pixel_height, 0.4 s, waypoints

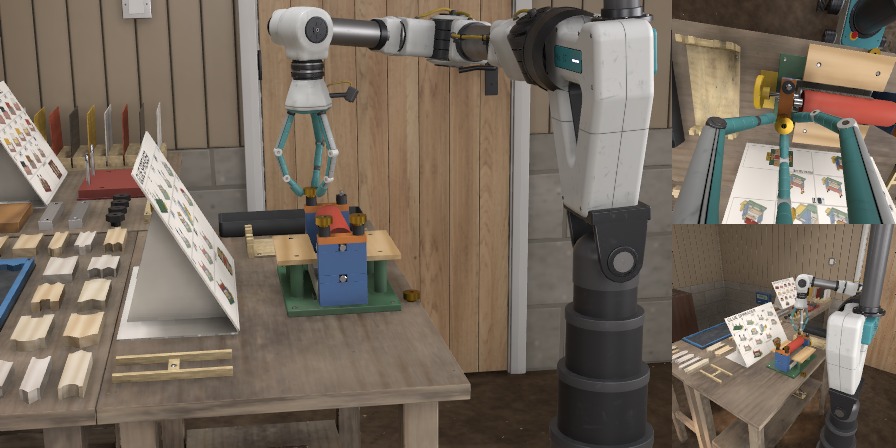R -56 427 2013, 0 100 -1, -27 -1 -96, 29, tips 0 -21 199, 18 11 199, -17 11 200. Base. Camera 588, -1 24 97, 100 2 0

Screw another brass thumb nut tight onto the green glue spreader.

R310188160500369500503t500498501i500500500m498501500 B500499500
